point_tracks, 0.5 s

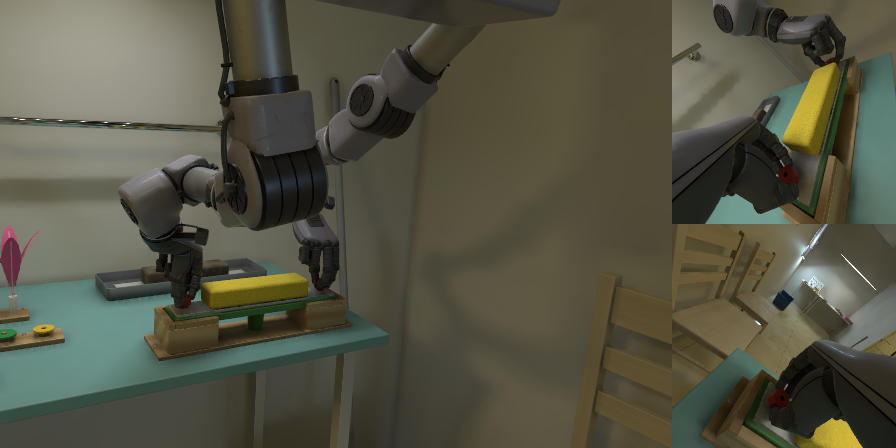R -32 112 1126, -8 99 12, 52 14 -84, 20, tips 15 29 124, 22 64 125, 5 63 125, -11 40 66, -27 37 59. L -267 126 976, -11 96 28, -16 26 -95, 19, tips 15 -29 125, 22 -64 125, 5 -63 125, -11 -40 66, -27 -38 59. Base. Camera 431, 7 -98 -20
0: (323.9, 219.6, 1.112)
1: (314.6, 276.1, 1.143)
2: (324.3, 280.5, 1.109)
3: (0.015, 0.029, 0.124)
4: (0.022, 0.064, 0.125)
5: (0.005, 0.063, 0.125)
6: (-0.011, 0.040, 0.066)
7: (-0.027, 0.037, 0.059)
10: (185.3, 229.7, 0.943)
11: (178.1, 299.1, 0.957)
12: (187.5, 290.5, 0.994)
13: (0.015, -0.029, 0.125)
14: (0.022, -0.064, 0.125)
15: (0.005, -0.063, 0.125)
16: (-0.011, -0.040, 0.066)
17: (-0.027, -0.038, 0.059)
base: (0.000, 0.000, 0.000)

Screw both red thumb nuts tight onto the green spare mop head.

0: (327.7, 220.6, 1.107)
1: (321.4, 277.4, 1.137)
2: (317.4, 279.5, 1.116)
3: (0.020, 0.069, 0.105)
4: (0.020, 0.041, 0.116)
5: (0.005, 0.045, 0.116)
6: (-0.011, 0.040, 0.060)
7: (-0.027, 0.037, 0.055)
10: (179.2, 229.8, 0.942)
11: (176.0, 296.1, 0.970)
12: (188.5, 293.9, 0.981)
13: (0.019, -0.066, 0.108)
14: (0.020, -0.045, 0.118)
15: (0.005, -0.045, 0.117)
16: (-0.011, -0.040, 0.061)
17: (-0.027, -0.038, 0.055)
